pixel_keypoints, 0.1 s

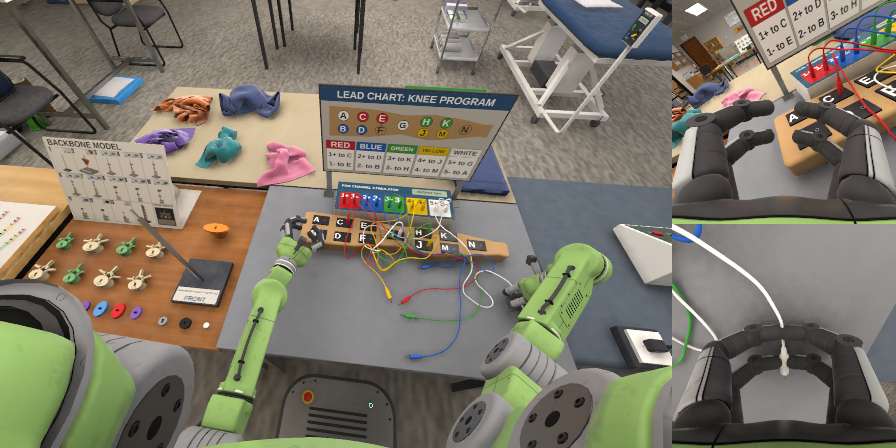R 534 233 789, 0 57 82, 100 -2 1, 0, tips 19 -6 129, 18 3 129, -18 10 129, -18 -10 129. L -83 4 807, 30 -66 69, 83 53 15, 19, tips 18 17 130, 18 -18 131, -18 -18 131, -18 18 131. Base. Camera 1543, 0 -58 -82

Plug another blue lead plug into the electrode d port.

R713603478683626480690625481t500516488i500475479m500475481r500525481 L455545500t500500500i500500500m500500500r500500500 B500500500
